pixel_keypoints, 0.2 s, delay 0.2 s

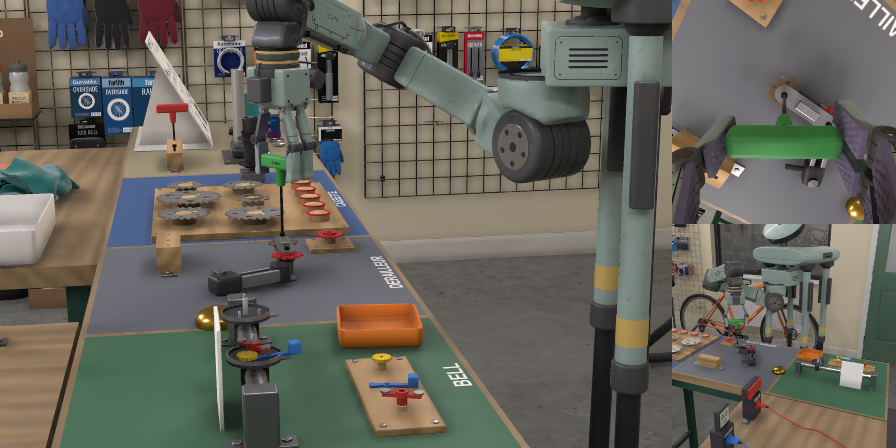R -82 -84 1658, 1 97 23, 68 16 -72, 73. Base. Camera 452, -1 -97 -23

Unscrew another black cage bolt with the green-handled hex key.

R437277498427391499453404497 B500500500
